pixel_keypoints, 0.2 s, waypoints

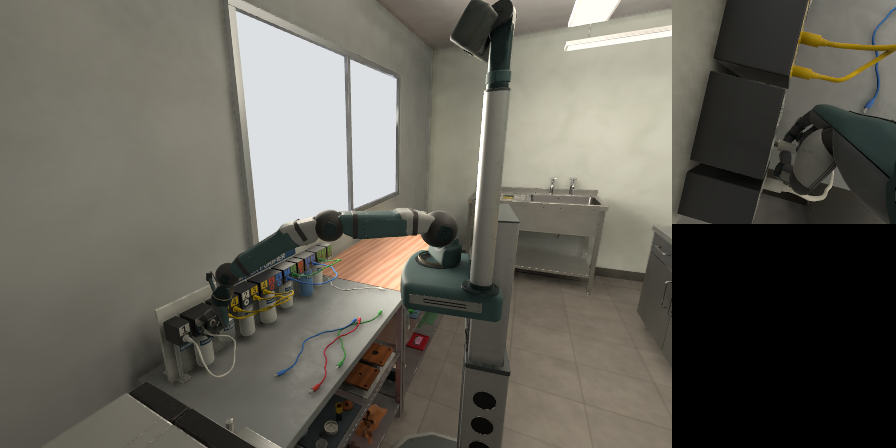R -448 365 1045, -73 66 -17, 46 66 59, 0, tips 14 39 104, 19 59 108, 7 46 62. Base. Camera 768, -4 -97 -25

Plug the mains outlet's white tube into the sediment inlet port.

R389624499358660499362664499t506518489i504481486m500500501 B500500500
